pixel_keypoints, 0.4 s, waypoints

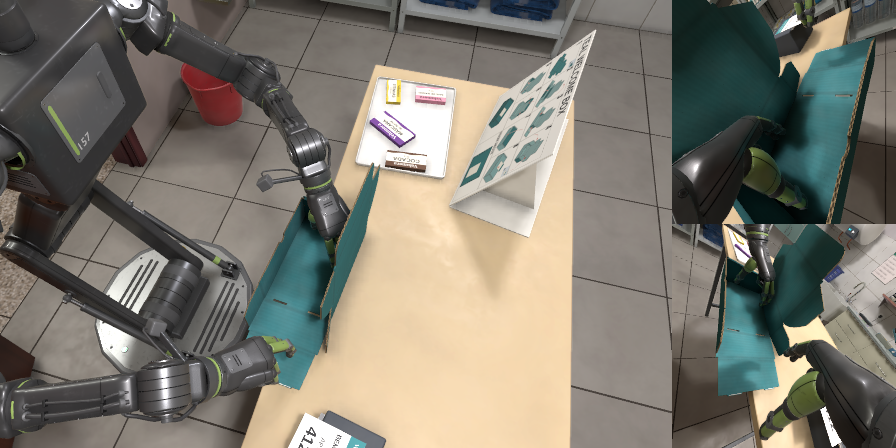R -136 253 865, 9 51 86, 82 -53 23, 96, tips 15 -13 123, 24 106 124, 6 106 125, -10 40 66, -21 39 60. L -22 42 1078, -1 55 84, -48 -73 48, 94, tips 15 8 124, 24 -101 125, 6 -101 125, -10 -40 66, -22 -39 60. Base. Camera 1759, 0 -55 -83

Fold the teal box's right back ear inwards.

R404682501393742501449684501t500499500i501501500m500500501r500500500l500500500 L488479500477499499501555502t500500500i500500500r500500500l501500500 B500500500
